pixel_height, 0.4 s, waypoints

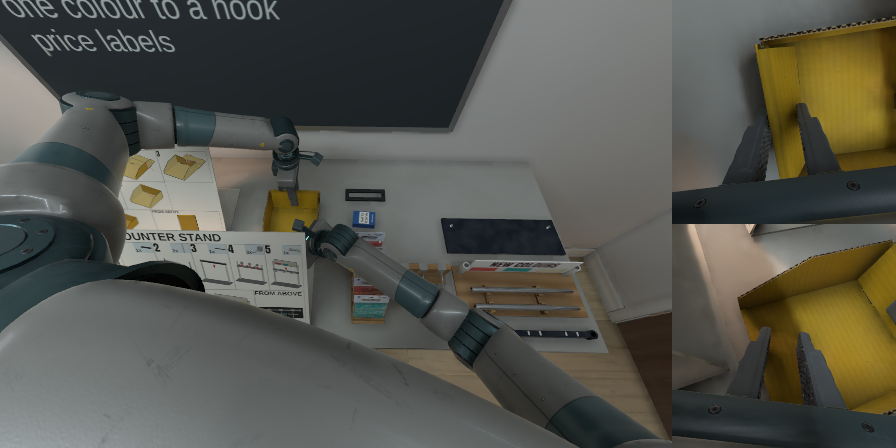R -149 763 371, -61 71 35, 49 0 87, 30. L -132 746 527, 0 100 -1, -3 -1 -100, 29. Base. Head 23 60. Camera 782, 0 87 50, 100 0 0

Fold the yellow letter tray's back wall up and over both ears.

R287246004498500497501 L294196028501500500491 B500500500 E499500
